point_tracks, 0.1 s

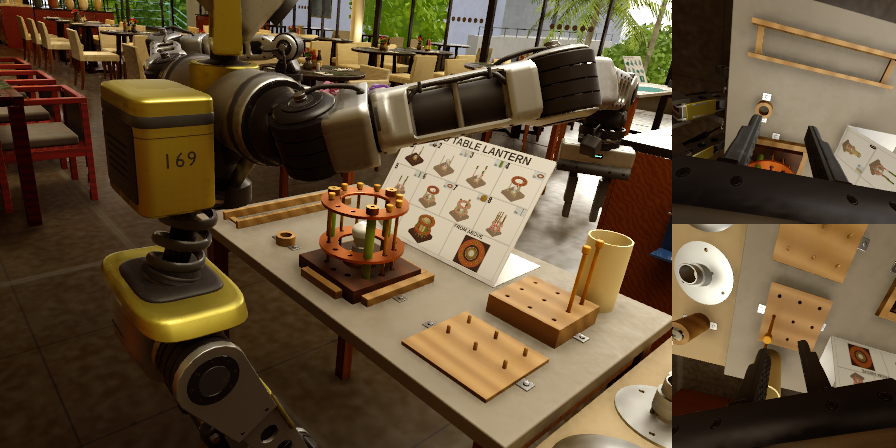R 429 -21 913, -7 92 38, -93 -20 31, 33. L -121 -209 1253, -6 92 39, 79 -19 59, 51. Base. Camera 1297, 7 -92 -38
0: (596.8, 144.0, 0.867)
1: (595.4, 213.8, 0.904)
2: (562.8, 208.0, 0.921)
10: (286.1, 85.7, 1.207)
11: (297.1, 135.1, 1.274)
12: (272.1, 137.9, 1.232)
base: (0.000, 0.000, 0.000)

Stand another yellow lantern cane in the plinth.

0: (608.9, 155.8, 0.868)
1: (607.5, 225.0, 0.905)
2: (574.7, 219.2, 0.922)
10: (286.1, 85.7, 1.208)
11: (297.1, 135.2, 1.275)
12: (272.1, 138.0, 1.233)
